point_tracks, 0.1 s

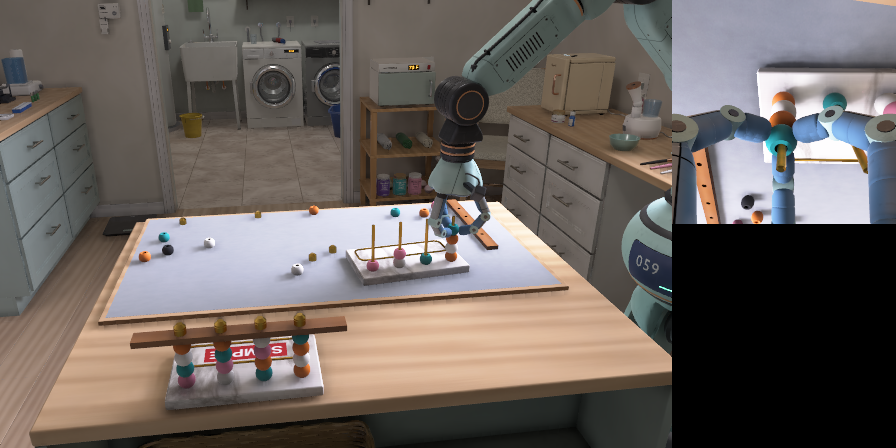R 218 18 1091, 2 91 42, -96 -10 26, 19, tips 0 -19 132, 15 8 132, -15 8 132. Base. Camera 516, -1 -92 -38
0: (454.9, 172.2, 1.041)
1: (461.3, 233.3, 1.086)
2: (440.3, 231.3, 1.096)
3: (0.000, -0.019, 0.132)
4: (0.015, 0.008, 0.132)
5: (-0.015, 0.008, 0.132)
base: (0.000, 0.000, 0.000)

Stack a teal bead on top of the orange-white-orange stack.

0: (454.8, 172.7, 1.041)
1: (460.9, 233.8, 1.087)
2: (440.6, 231.8, 1.096)
3: (0.000, -0.020, 0.132)
4: (0.014, 0.008, 0.132)
5: (-0.014, 0.008, 0.132)
